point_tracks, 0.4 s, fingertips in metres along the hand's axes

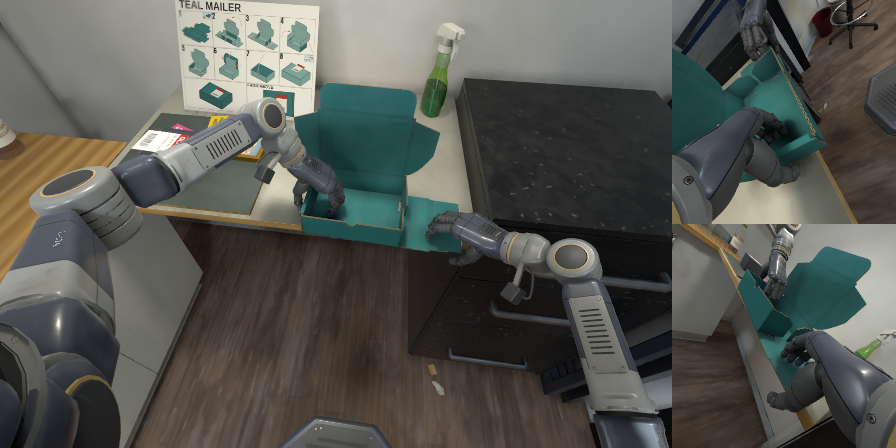R 232 49 688, -31 31 90, -63 -78 6, 59, tips 15 10 124, 21 84 125, 4 83 125, -12 84 122, -27 83 111. L -47 -37 733, -11 60 79, -99 -15 -2, 52, tips 15 -13 124, 21 -80 126, 5 -81 125, -12 -81 121, -28 -83 109. Base. Head 8 52. Camera 1475, 0 -62 -79
0: (481.8, 229.2, 0.580)
1: (453.5, 259.8, 0.685)
2: (430.1, 231.5, 0.690)
3 thumb: (0.015, 0.010, 0.124)
4 index: (0.021, 0.084, 0.125)
5 middle: (0.004, 0.083, 0.125)
6 ring: (-0.012, 0.084, 0.122)
7 little: (-0.027, 0.083, 0.111)
10: (318.0, 168.6, 0.638)
11: (299.4, 204.5, 0.733)
12: (330.1, 209.3, 0.734)
13 thumb: (0.015, -0.013, 0.124)
14 index: (0.021, -0.080, 0.126)
15 middle: (0.005, -0.081, 0.125)
16 ring: (-0.012, -0.081, 0.121)
17 little: (-0.028, -0.083, 0.109)
base: (0.000, 0.000, 0.000)
head: (0.139, 0.906)

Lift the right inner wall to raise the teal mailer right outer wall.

0: (486.1, 204.1, 0.559)
1: (456.5, 240.1, 0.663)
2: (432.3, 215.3, 0.667)
3 thumb: (0.015, 0.016, 0.124)
4 index: (0.021, 0.081, 0.125)
5 middle: (0.004, 0.081, 0.125)
6 ring: (-0.012, 0.078, 0.122)
7 little: (-0.028, 0.080, 0.109)
10: (317.8, 173.8, 0.649)
11: (297.6, 207.9, 0.742)
12: (327.6, 213.4, 0.745)
13 thumb: (0.015, -0.014, 0.125)
14 index: (0.021, -0.079, 0.126)
17 little: (-0.027, -0.082, 0.109)
head: (0.137, 0.906)
